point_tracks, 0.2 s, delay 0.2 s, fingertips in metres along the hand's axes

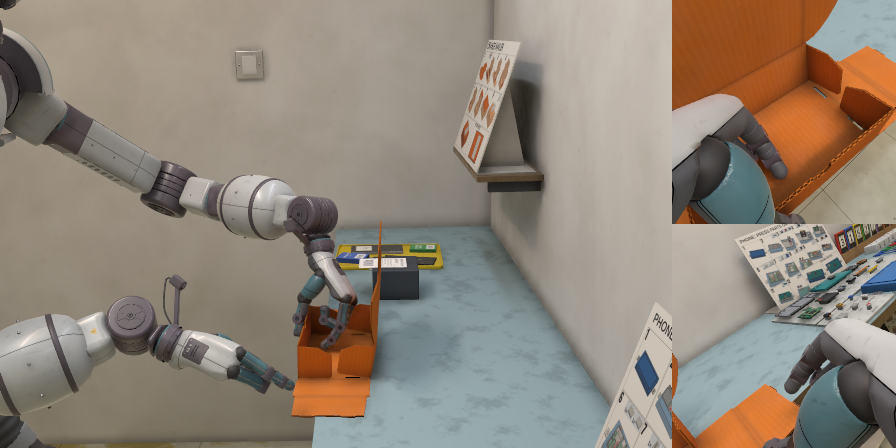R -109 260 1330, 76 42 50, 50 11 -86, 33, tips 21 26 153, 22 103 154, 9 54 91. L -44 225 1575, -40 92 -2, -87 -37 33, 24, tips 22 -27 153, 23 -89 154, 9 -54 92. Base. Camera 1388, -3 -97 -24
0: (212.8, 350.7, 1.270)
1: (264.9, 370.5, 1.353)
2: (278.2, 378.9, 1.307)
3 thumb: (0.021, 0.026, 0.153)
4 index: (0.022, 0.103, 0.154)
5 middle: (0.009, 0.054, 0.091)
10: (337.1, 279.5, 1.577)
11: (303.9, 329.2, 1.582)
12: (322.8, 338.5, 1.568)
13 thumb: (0.022, -0.027, 0.153)
14 index: (0.023, -0.089, 0.154)
15 middle: (0.009, -0.054, 0.092)
base: (0.000, 0.000, 0.000)

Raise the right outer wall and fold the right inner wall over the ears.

0: (187.8, 361.7, 1.284)
1: (254.1, 390.1, 1.315)
2: (250.2, 400.4, 1.261)
3 thumb: (0.021, 0.023, 0.154)
4 index: (0.022, 0.100, 0.154)
5 middle: (0.009, 0.054, 0.093)
10: (336.3, 285.3, 1.580)
11: (301.7, 333.8, 1.586)
12: (320.5, 343.8, 1.572)
13 thumb: (0.021, -0.027, 0.153)
14 index: (0.022, -0.091, 0.155)
